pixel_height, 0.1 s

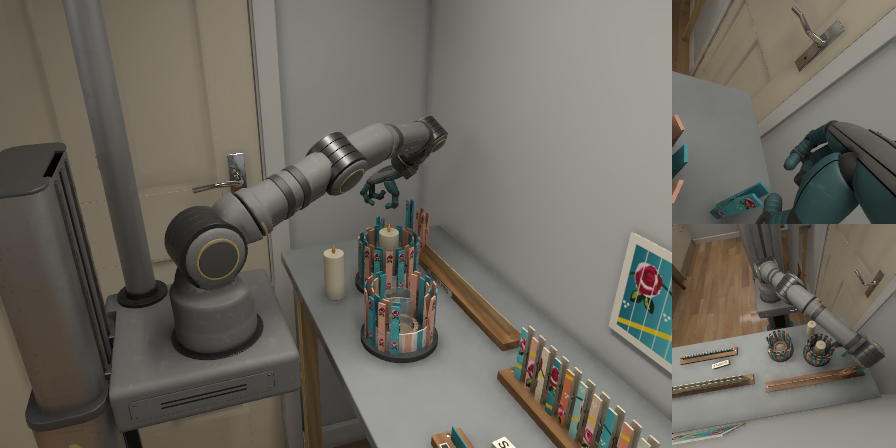R 94 508 1158, 0 100 0, -86 0 50, 16, tips 14 20 91, 14 60 91, 5 37 63. Base. Camera 634, -1 43 90, 100 2 0

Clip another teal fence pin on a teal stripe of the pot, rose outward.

R380212111500502500499t500499499i500499500m500500500 B500500500
